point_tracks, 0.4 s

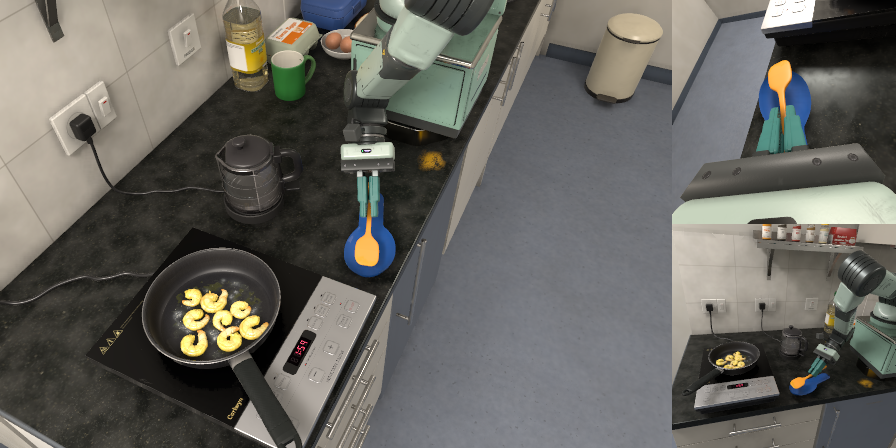R 61 -25 1007, 2 100 -2, -98 2 18, 9. Camera 1713, -1 -66 -75
0: (366.9, 145.1, 1.009)
1: (375.9, 209.6, 1.004)
2: (360.5, 210.0, 1.009)

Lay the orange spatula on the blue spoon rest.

0: (369.6, 152.3, 1.037)
1: (381.7, 214.9, 1.030)
2: (359.9, 215.4, 1.038)
